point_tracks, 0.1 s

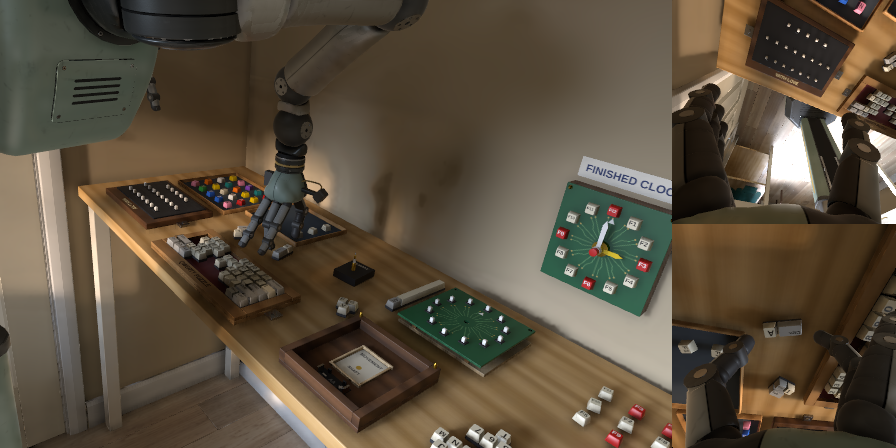R -109 27 1063, -11 92 37, -53 26 -81, 66, tips 0 -43 145, 23 100 131, 0 41 146, -23 102 129. L -460 -285 1137, -12 91 39, 87 28 -41, 126, tips 0 76 145, 23 -74 147, 0 -74 147, -23 -74 147. Base. Camera 1317, 12 -91 -39
0: (287.5, 181.2, 1.019)
1: (295.0, 230.1, 1.098)
2: (270.2, 241.5, 1.028)
3: (0.000, -0.043, 0.145)
4: (0.023, 0.100, 0.131)
5: (0.000, 0.041, 0.146)
6: (-0.023, 0.102, 0.129)
10: (128.0, 40.1, 1.090)
11: (153.5, 102.4, 1.107)
12: (108.1, 90.6, 1.167)
13: (0.000, 0.076, 0.145)
14: (0.023, -0.074, 0.147)
15: (0.000, -0.074, 0.147)
16: (-0.023, -0.074, 0.147)
base: (0.000, 0.000, 0.000)

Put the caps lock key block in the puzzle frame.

0: (287.3, 182.6, 1.020)
1: (294.7, 231.4, 1.099)
2: (270.2, 242.7, 1.030)
3: (0.000, -0.041, 0.145)
4: (0.023, 0.103, 0.129)
5: (0.000, 0.039, 0.146)
6: (-0.023, 0.102, 0.130)
10: (128.2, 40.1, 1.091)
11: (153.7, 102.5, 1.107)
12: (108.3, 90.6, 1.167)
